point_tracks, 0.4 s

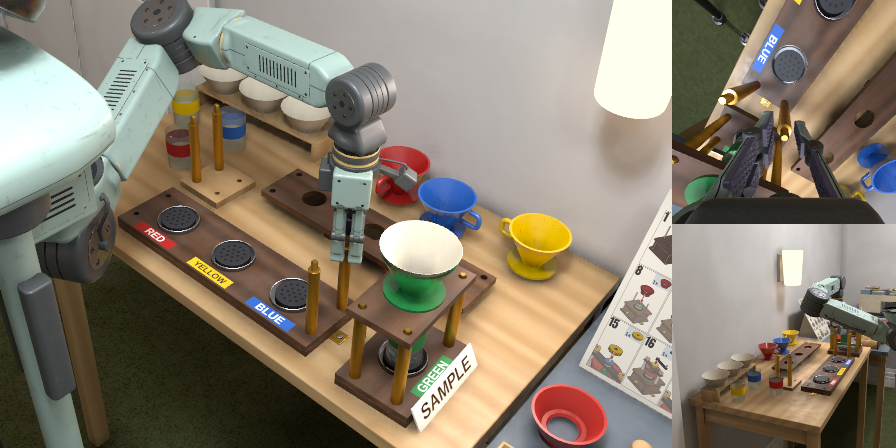R 17 28 1171, -6 78 62, 11 -61 78, 26. Base. Camera 906, 6 -78 -62
0: (352.9, 174.9, 1.096)
1: (345.3, 252.2, 1.153)
2: (348.4, 232.1, 1.189)
base: (0.000, 0.000, 0.000)

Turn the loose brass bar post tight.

0: (352.9, 174.4, 1.096)
1: (358.7, 249.2, 1.159)
2: (335.6, 234.2, 1.183)
